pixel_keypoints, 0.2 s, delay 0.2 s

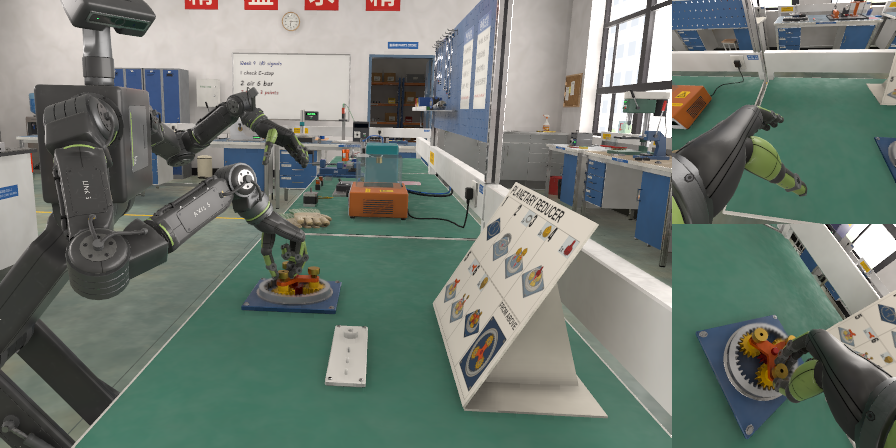R -110 99 1169, -2 98 21, 88 -8 47, 17, tips 14 30 124, 25 62 126, 6 61 125, -10 40 61, -21 40 56. L -143 -179 1596, 17 93 -34, -95 5 -32, 96, tips 15 12 123, 21 -106 124, 4 -106 125, -13 -107 122, -28 -104 102. Base. Camera 399, 2 -98 -20

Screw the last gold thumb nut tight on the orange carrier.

R446485500441569506452569493t506530487i496482493m500487493r500501496l500501497 L443350500 B500500500
